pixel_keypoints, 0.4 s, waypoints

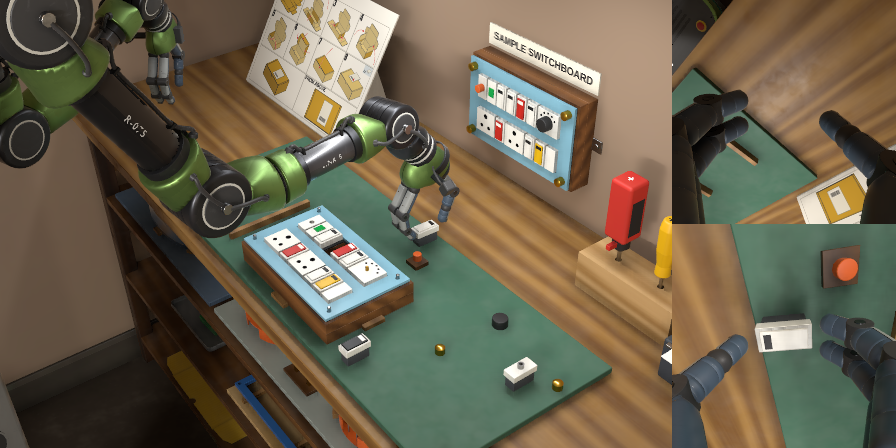R 156 -4 1606, 6 81 59, -86 34 -38, 57, tips 0 -38 146, 12 36 147, -12 36 147. L -330 -273 1835, 6 81 59, 23 -58 78, 56, tips 0 37 146, 12 -36 146, -12 -36 147. Base. Camera 1006, -6 -81 -59

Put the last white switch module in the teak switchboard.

R587414502602490501572508504t500508500i500493500m500493500 L326213500344282501328311499t500500500i500500500m500500500 B500500500
